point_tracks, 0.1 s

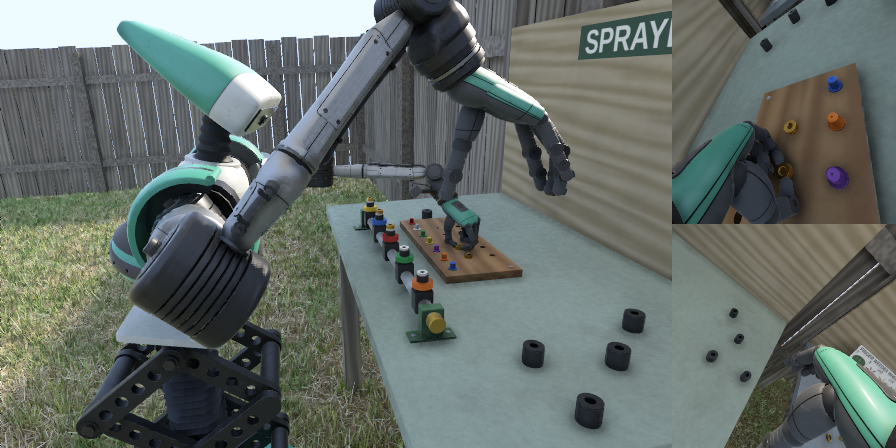R 185 -44 528, 5 95 30, 99 -9 9, 96, tips 15 -12 123, 21 106 124, 4 106 125, -13 107 122, -28 104 102. L 339 72 1253, 5 95 30, -64 -20 74, 8, tips 17 -30 106, 18 -62 107, 6 -44 73, -10 -41 65, -21 -39 59. Base. Camera 485, -5 -95 -31
0: (501.6, 75.7, 0.492)
1: (446.9, 188.9, 0.523)
2: (543.6, 181.0, 0.534)
3: (0.015, -0.012, 0.123)
4: (0.021, 0.106, 0.124)
5: (0.004, 0.106, 0.125)
6: (-0.013, 0.107, 0.122)
7: (-0.028, 0.104, 0.102)
10: (460.6, 206.9, 1.216)
11: (454.9, 247.9, 1.263)
12: (463.5, 250.5, 1.242)
13: (0.017, -0.030, 0.106)
14: (0.018, -0.062, 0.107)
15: (0.006, -0.044, 0.073)
16: (-0.010, -0.041, 0.065)
17: (-0.021, -0.039, 0.059)
base: (0.000, 0.000, 0.000)

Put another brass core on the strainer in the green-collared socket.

0: (501.5, 75.4, 0.492)
1: (446.8, 188.7, 0.523)
2: (543.5, 180.8, 0.533)
10: (460.1, 201.5, 1.210)
11: (455.6, 243.3, 1.253)
12: (461.8, 245.0, 1.239)
13: (0.018, -0.034, 0.105)
14: (0.019, -0.057, 0.105)
15: (0.006, -0.044, 0.071)
16: (-0.010, -0.041, 0.063)
17: (-0.020, -0.039, 0.056)
